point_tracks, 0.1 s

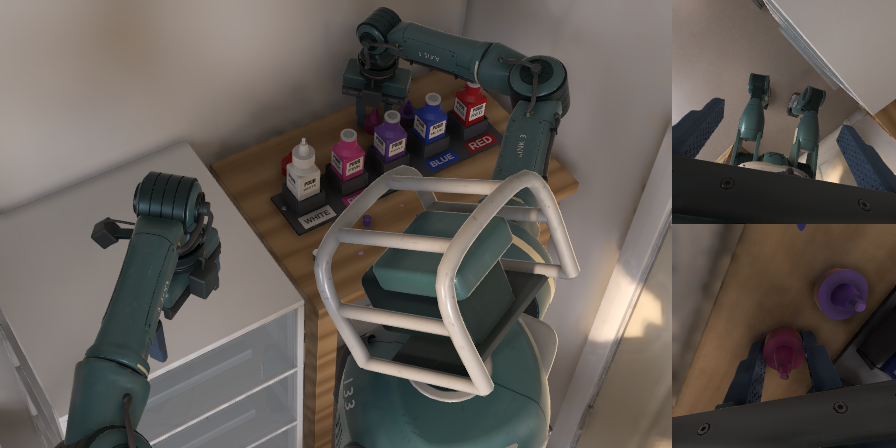R 68 -182 1879, -2 64 77, 97 21 -15, 35. L -184 111 1286, -3 64 77, 45 -68 59, 110. Base. Camera 1336, 3 -64 -77
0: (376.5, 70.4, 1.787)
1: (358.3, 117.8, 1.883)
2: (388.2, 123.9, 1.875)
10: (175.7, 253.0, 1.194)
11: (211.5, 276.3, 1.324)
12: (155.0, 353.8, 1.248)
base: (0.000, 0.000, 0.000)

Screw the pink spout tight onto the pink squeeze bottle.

0: (376.7, 69.1, 1.784)
1: (361.2, 117.1, 1.880)
2: (385.6, 122.1, 1.873)
